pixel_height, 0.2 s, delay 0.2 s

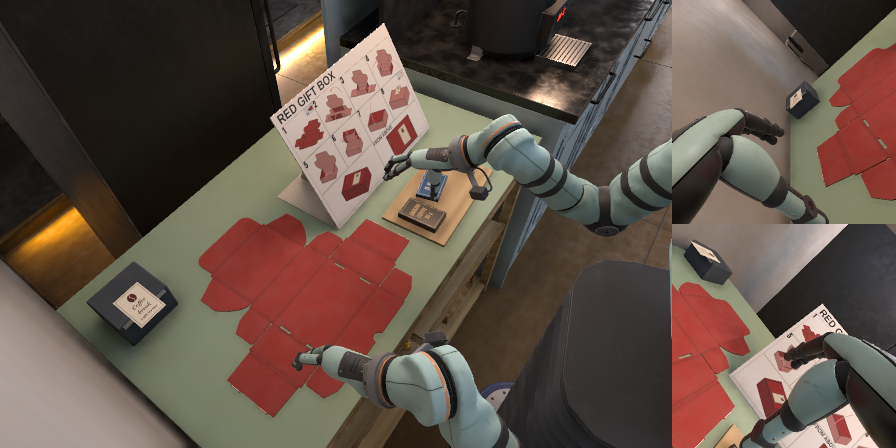R 96 670 624, -28 95 11, -88 -31 36, 81, tips 13 -10 103, 18 89 104, 3 90 105. L -55 671 254, -28 95 11, 88 30 -36, 81, tips 13 10 103, 18 -89 104, 3 -90 105. Base. Camera 853, -6 78 62, 100 7 0

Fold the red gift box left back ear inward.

R409198145500500500500t500500500i500500500m500500500 L334383145500500500500t500500500
